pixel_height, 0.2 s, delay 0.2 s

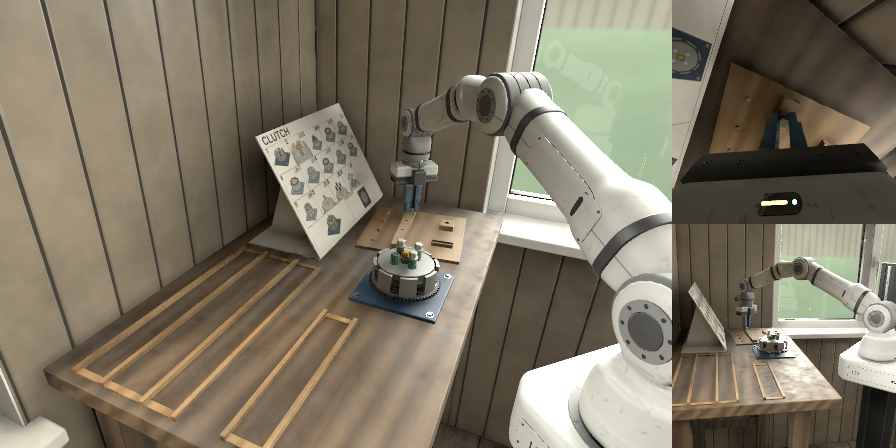R 202 470 1076, 0 100 0, 98 0 20, 12. Base. Camera 507, 0 44 90, 100 -1 0

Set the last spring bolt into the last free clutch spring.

R410193090500452500488 B500500500
